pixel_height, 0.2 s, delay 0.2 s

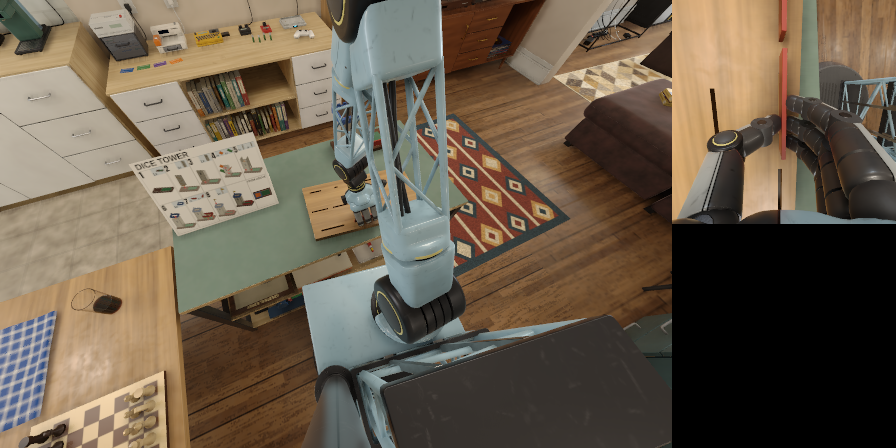R 119 789 483, 28 96 -7, 23 -14 -96, 0, tips 0 -14 175, 30 9 177, 0 9 178, -30 9 177. Camera 844, 0 87 49, 100 0 0

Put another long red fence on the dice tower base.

R367207111501502501500t500519491i500490496m500487494r500491497
